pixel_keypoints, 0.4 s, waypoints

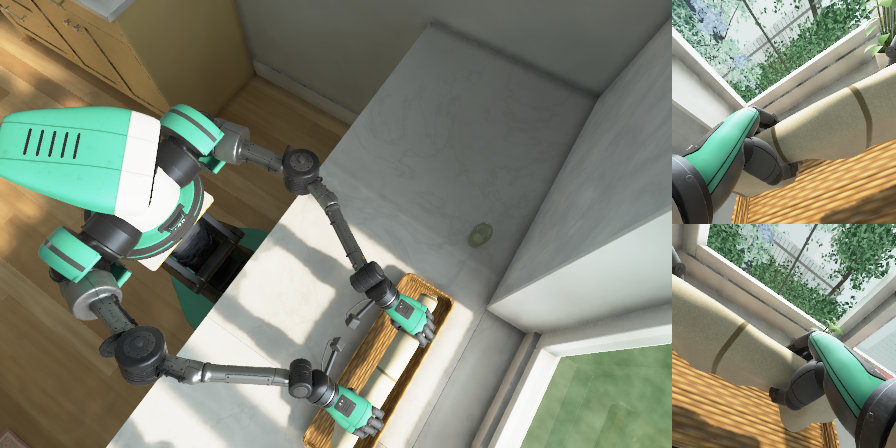R 77 439 987, 33 42 84, 76 41 -50, 43, tips 15 16 124, 21 73 125, 4 74 125, -12 75 122, -28 74 110. L 192 282 1040, 24 58 78, -80 -34 50, 40, tips 14 -18 124, 21 -74 125, 4 -72 126, -13 -67 122, -27 -68 109. Base. Camera 2082, -2 -36 -93

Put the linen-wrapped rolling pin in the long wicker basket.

R514764547518756541532774553t502527494i499485497m500492498r500496500l500499500 L566638545560657540575668552t502481497i500511498m500506498r500500500l500500500 B500500500
